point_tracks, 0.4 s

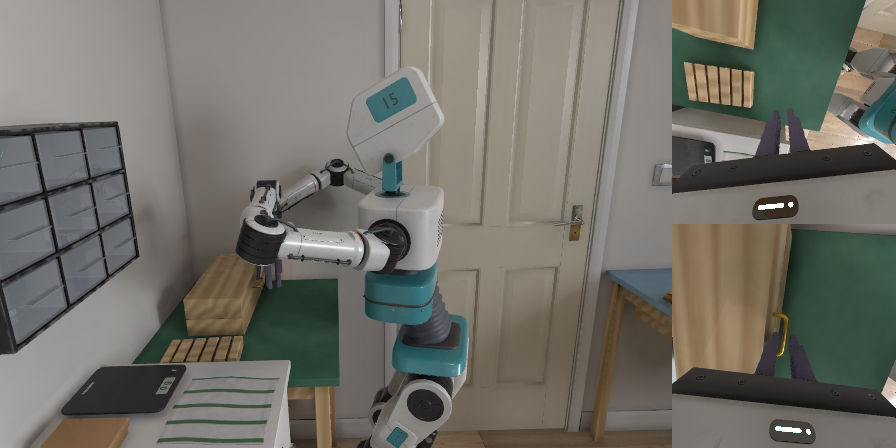R -264 189 1564, -15 92 36, 99 14 4, 20. L -173 164 1212, 3 96 27, 94 -12 32, 14. Base. Camera 700, -3 -96 -27
0: (264.6, 245.4, 1.521)
1: (256.1, 274.8, 1.563)
2: (267.1, 276.3, 1.565)
10: (270.0, 241.0, 1.180)
11: (278.8, 281.0, 1.218)
12: (266.9, 282.9, 1.207)
base: (0.000, 0.000, 0.000)

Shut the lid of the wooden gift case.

0: (267.7, 228.2, 1.491)
1: (258.9, 258.6, 1.534)
2: (270.1, 260.1, 1.536)
